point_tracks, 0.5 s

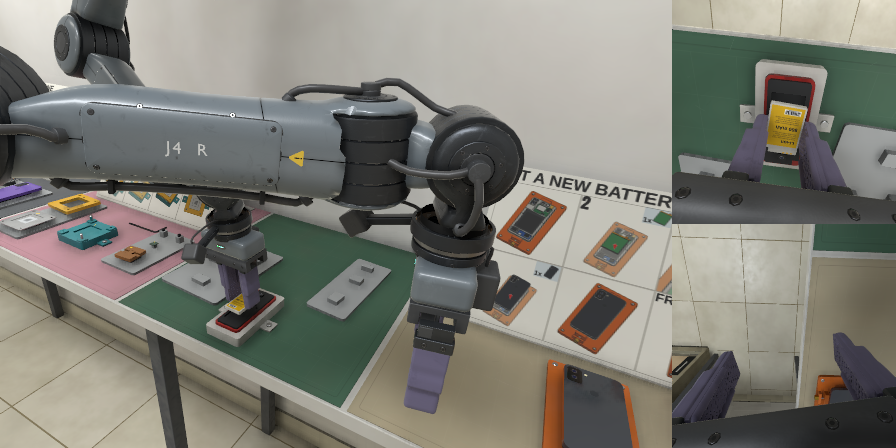R 90 134 409, -6 90 42, 26 -39 88, 94. L -160 121 694, 4 89 45, -84 -22 50, 33. Base. Camera 470, 6 -90 -43
0: (445.9, 252.1, 0.358)
1: (420.2, 400.3, 0.359)
2: (427.9, 321.7, 0.459)
10: (230.7, 232.0, 0.640)
11: (230.2, 289.4, 0.707)
12: (252.8, 298.8, 0.680)
base: (0.000, 0.000, 0.000)

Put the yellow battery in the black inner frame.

0: (445.7, 252.0, 0.358)
1: (420.1, 400.1, 0.359)
2: (427.8, 321.5, 0.459)
10: (229.9, 238.2, 0.640)
11: (230.0, 295.9, 0.705)
12: (251.7, 303.2, 0.684)
